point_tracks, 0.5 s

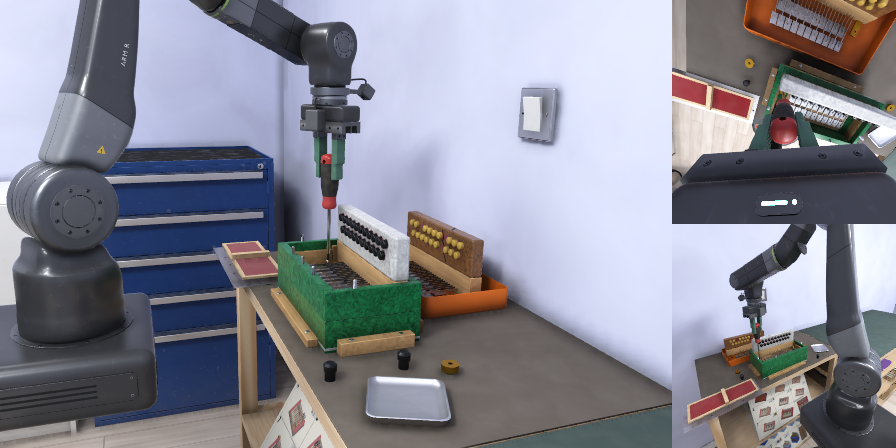R -13 -96 1084, -1 97 23, 69 17 -70, 31. Base. Camera 387, 1 -97 -23
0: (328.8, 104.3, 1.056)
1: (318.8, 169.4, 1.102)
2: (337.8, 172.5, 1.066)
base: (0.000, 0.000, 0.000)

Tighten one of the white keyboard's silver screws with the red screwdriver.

0: (327.2, 106.3, 1.056)
1: (330.0, 171.2, 1.104)
2: (322.7, 174.4, 1.065)
